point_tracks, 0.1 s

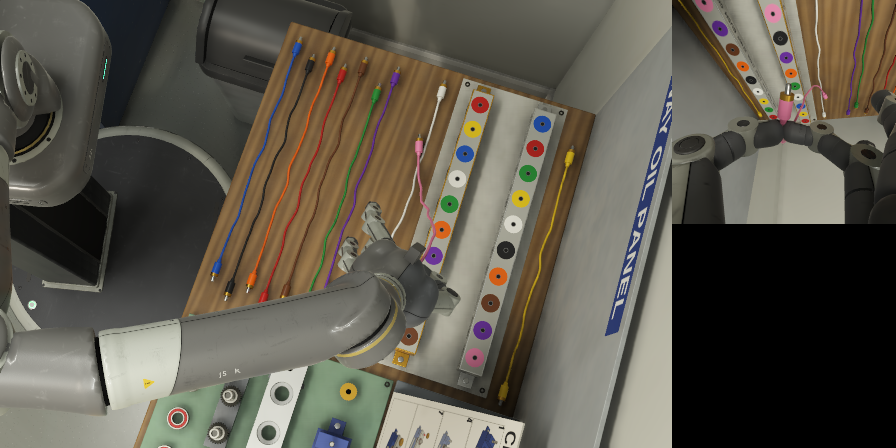R 109 59 1177, 31 -15 94, -80 -57 17, 0, tips 0 -12 158, 30 94 176, 0 8 161, -30 94 176. Base. Camera 1408, 0 -23 -97
0: (393.0, 285.5, 1.065)
1: (420.7, 270.3, 1.175)
2: (408.8, 261.9, 1.179)
3: (0.000, -0.012, 0.158)
4: (0.030, 0.094, 0.176)
5: (0.000, 0.008, 0.161)
6: (-0.030, 0.094, 0.176)
base: (0.000, 0.000, 0.000)

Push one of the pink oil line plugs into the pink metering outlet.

0: (392.8, 284.9, 1.064)
1: (421.0, 269.3, 1.174)
2: (409.0, 260.9, 1.178)
3: (0.000, -0.004, 0.153)
4: (0.030, 0.095, 0.176)
5: (0.000, -0.007, 0.152)
